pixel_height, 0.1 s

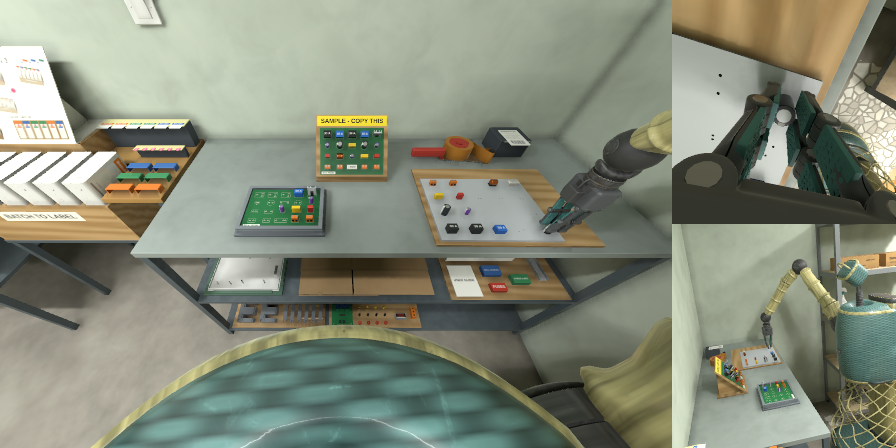R 618 498 430, 1 100 0, 0 0 -100, 18. Base. Camera 554, 0 76 65, 100 0 0

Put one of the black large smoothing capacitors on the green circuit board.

R556222057500500500482 B500500500
